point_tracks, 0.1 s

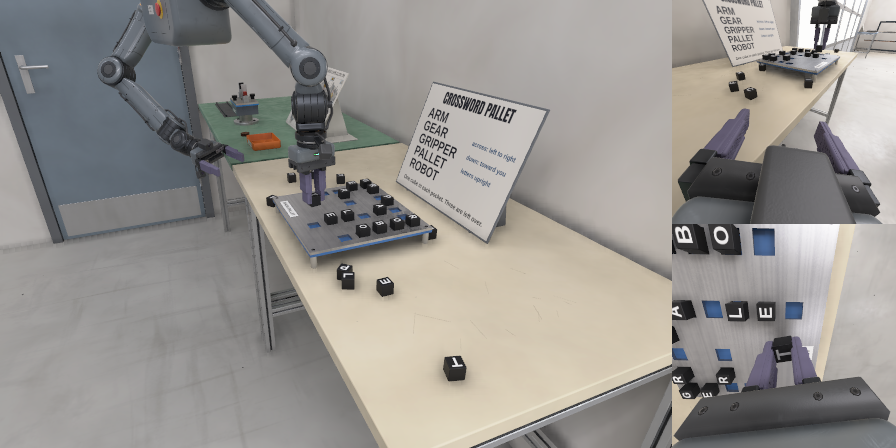R -52 -65 1002, 2 89 45, -84 26 -48, 24. L -338 -189 1354, 82 39 -42, -57 52 -63, 94. Base. Camera 1324, -2 -89 -45
0: (310.4, 144.8, 0.948)
1: (320.5, 192.9, 1.013)
2: (304.3, 197.2, 0.992)
10: (201.4, 150.7, 1.405)
11: (214.1, 171.0, 1.318)
12: (240.6, 155.2, 1.390)
base: (0.000, 0.000, 0.000)

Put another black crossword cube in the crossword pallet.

0: (310.4, 154.5, 0.922)
1: (319.9, 204.3, 0.981)
2: (305.6, 207.0, 0.969)
10: (201.5, 150.9, 1.405)
11: (214.2, 171.2, 1.319)
12: (240.6, 155.4, 1.391)
